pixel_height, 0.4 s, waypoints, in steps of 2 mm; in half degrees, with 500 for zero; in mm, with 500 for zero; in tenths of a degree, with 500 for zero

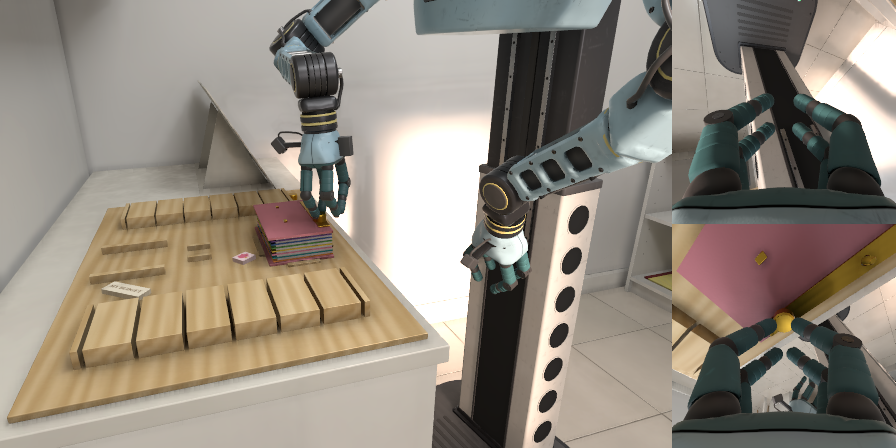R -18 254 771, 8 100 -2, 36 -1 93, 14, tips 18 -15 130, 19 15 130, -19 10 129, -19 -9 129. L 275 381 758, 11 88 45, -62 -29 72, 19, tips 19 18 131, 19 -18 131, -19 -18 131, -19 18 131. Base. Camera 1140, -1 34 94, 100 2 0

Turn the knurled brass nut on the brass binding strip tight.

R324211442500566500486t500504499i500494498m500500500r500500500 L492274380500500500501t500500500i500500500m500500500r500500499 B500500500
